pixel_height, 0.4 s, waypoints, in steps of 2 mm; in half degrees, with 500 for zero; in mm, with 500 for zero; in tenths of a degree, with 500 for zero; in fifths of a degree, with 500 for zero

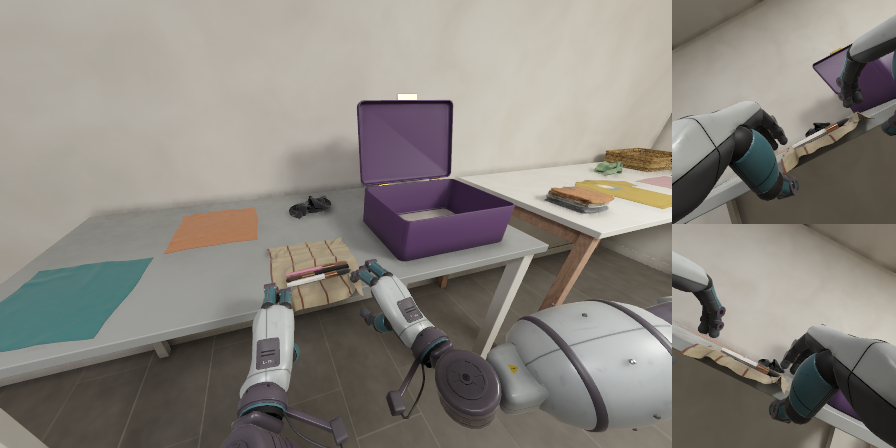R 61 402 413, -39 57 73, -18 -82 54, 60, tips 21 18 153, 30 98 154, 6 99 155. L -106 409 357, -10 57 82, 15 82 -55, 60, tips 21 -18 153, 30 -98 155, 6 -99 154. Base. Head -16 28. Camera 1216, 0 47 88, 100 0 0

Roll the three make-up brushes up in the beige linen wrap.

R354284404500503501501t500500500i500500500 L284302402501498499499t500500500i500500500 B500500500
